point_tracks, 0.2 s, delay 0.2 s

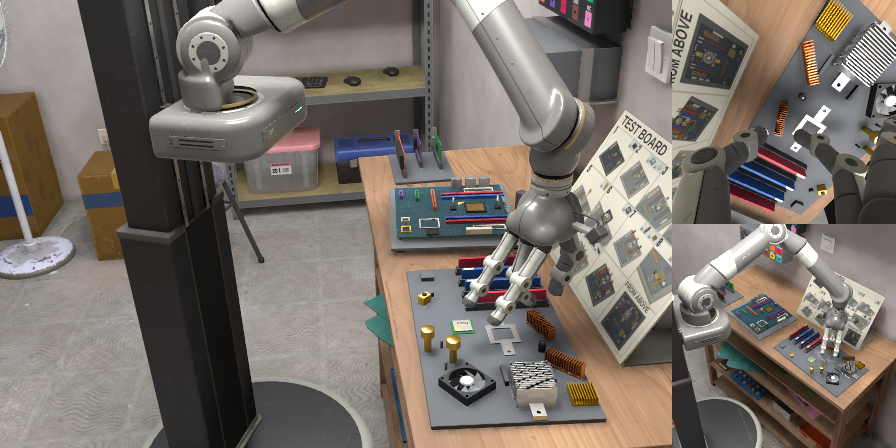R 328 105 1124, 5 89 45, -87 27 -42, 34, tips 0 -34 177, 30 122 159, 0 23 178, -30 121 161. Base. Camera 717, -7 -89 -46
0: (546.2, 221.9, 1.070)
1: (552.3, 283.6, 1.136)
2: (527.4, 293.9, 1.113)
3: (0.000, -0.034, 0.177)
4: (0.030, 0.122, 0.159)
5: (0.000, 0.023, 0.178)
6: (-0.030, 0.121, 0.161)
base: (0.000, 0.000, 0.000)

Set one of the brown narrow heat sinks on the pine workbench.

0: (547.0, 229.0, 1.075)
1: (551.0, 292.3, 1.135)
2: (532.2, 297.9, 1.124)
3: (0.000, -0.022, 0.174)
4: (0.030, 0.124, 0.158)
5: (0.000, 0.011, 0.174)
6: (-0.030, 0.123, 0.158)
